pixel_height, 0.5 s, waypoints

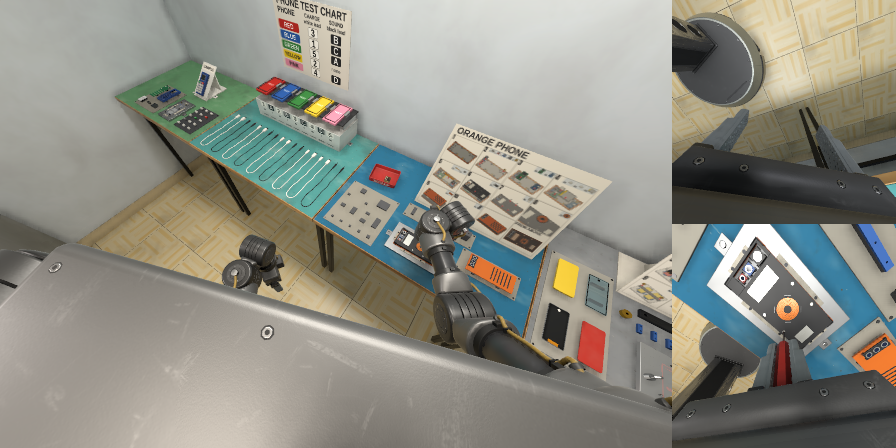R 334 748 342, 0 100 0, 93 0 37, 16. L -211 777 257, 0 100 0, -38 0 93, 94. Base. Camera 841, 0 86 51, 100 0 0

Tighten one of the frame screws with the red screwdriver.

R429248099500524500485 L275274063 B500500500
